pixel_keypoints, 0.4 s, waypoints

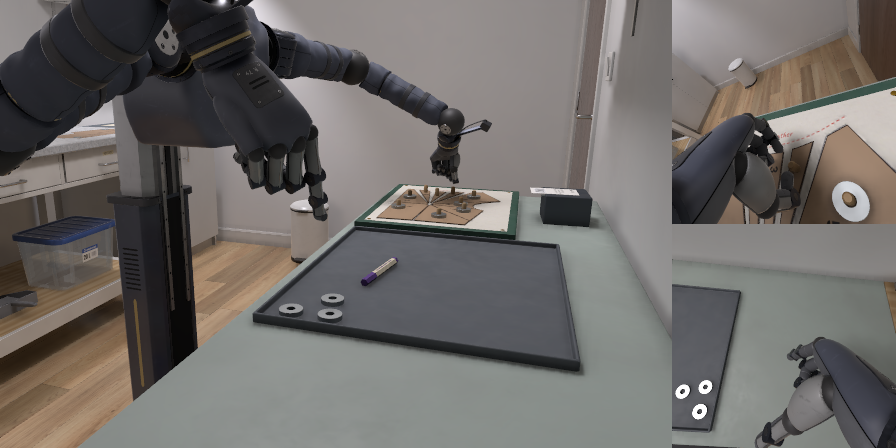R -60 -44 588, -8 67 74, 74 53 -41, 72, tips 15 -12 123, 15 106 124, 6 44 75, -10 40 66, -21 39 60. L 347 -120 1669, 13 96 26, 5 26 -96, 15, tips 17 -26 107, 17 -68 108, 7 -43 74, -10 -40 66, -22 -39 60. Base. Camera 363, 0 -97 -26

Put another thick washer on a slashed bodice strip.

Rt500500500i500500500m500500500r500500500l500500500 L617389412621457403623452413t499510501i498490500m500500500r500500500l500500500 B500500500
